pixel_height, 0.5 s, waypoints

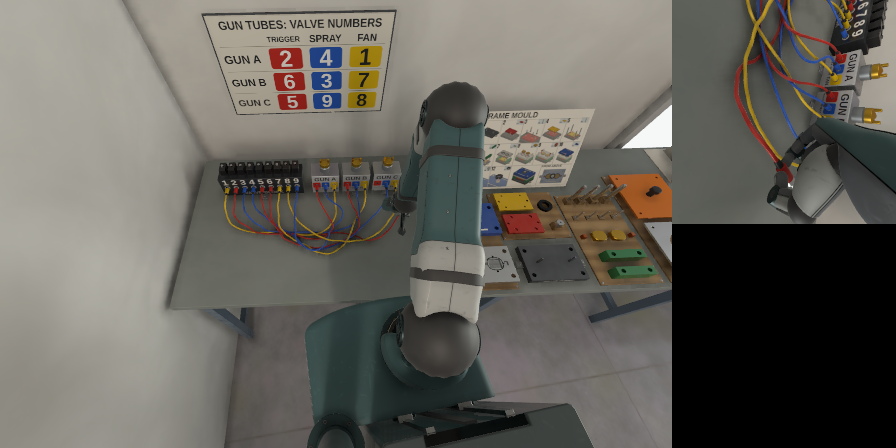R 236 865 567, 60 78 19, -69 39 61, 2, tips 18 34 106, 18 58 108, 6 45 62. Base. Head -10 59. Camera 948, 0 86 51, 100 0 0

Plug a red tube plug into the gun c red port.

R389205086482451481498t500507497i501492495m500500500 B500500500
